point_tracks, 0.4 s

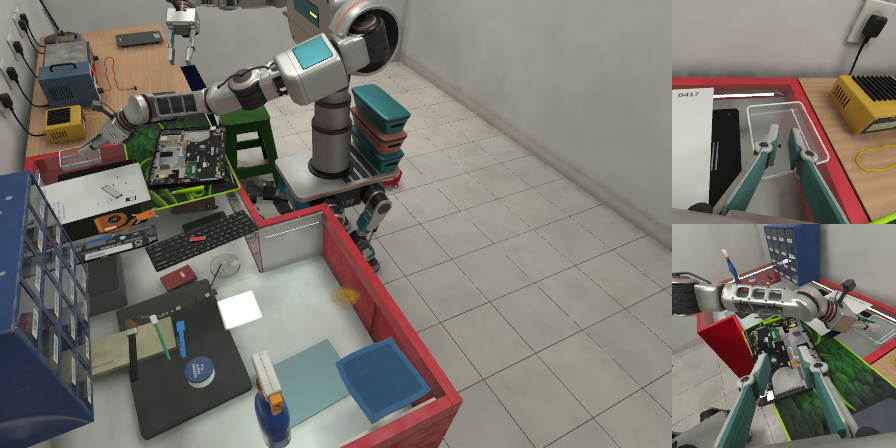R -515 -547 1373, 4 96 -29, -100 2 -6, 42. L -801 -238 1333, -85 42 31, -7 -68 73, 15. Camera 1595, 3 -73 -68
0: (181.7, 27.5, 1.408)
1: (188.7, 57.3, 1.375)
2: (169.6, 57.2, 1.371)
10: (110.9, 130.4, 1.296)
11: (87.1, 145.7, 1.345)
12: (83.1, 151.7, 1.320)

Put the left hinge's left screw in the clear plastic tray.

10: (121.7, 117.6, 1.256)
11: (101.1, 132.0, 1.325)
12: (92.4, 144.5, 1.271)
